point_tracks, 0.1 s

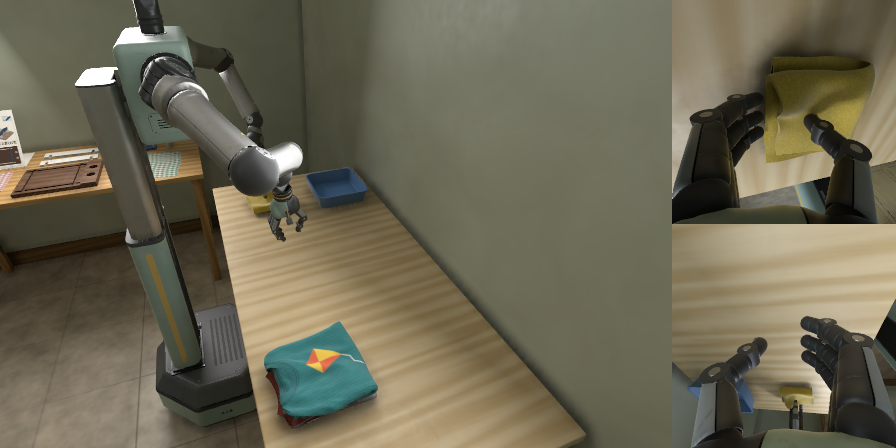R -153 21 1274, 5 72 70, -94 27 -22, 39, tips 0 -29 145, 23 27 147, 0 27 147, -23 28 147. L -321 -139 1715, 10 93 36, 33 31 -89, 46, tips 0 33 145, 23 -32 147, 0 -32 147, -23 -32 147. Base. Camera 897, 0 -82 -57
0: (283.4, 201.8, 1.190)
1: (297.1, 226.8, 1.280)
2: (280.0, 231.7, 1.268)
3: (0.000, -0.029, 0.145)
4: (0.023, 0.027, 0.147)
5: (0.000, 0.027, 0.147)
6: (-0.023, 0.028, 0.147)
10: (258.2, 165.1, 1.673)
11: (264.0, 193.5, 1.686)
12: (261.5, 190.0, 1.745)
13: (0.000, 0.033, 0.145)
14: (0.023, -0.032, 0.147)
15: (0.000, -0.032, 0.147)
16: (-0.023, -0.032, 0.147)
base: (0.000, 0.000, 0.000)

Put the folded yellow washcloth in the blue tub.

0: (283.4, 201.8, 1.190)
1: (297.1, 226.8, 1.280)
2: (279.9, 231.7, 1.268)
4: (0.023, 0.028, 0.147)
10: (258.0, 166.2, 1.671)
11: (263.6, 194.6, 1.687)
12: (261.0, 190.7, 1.746)
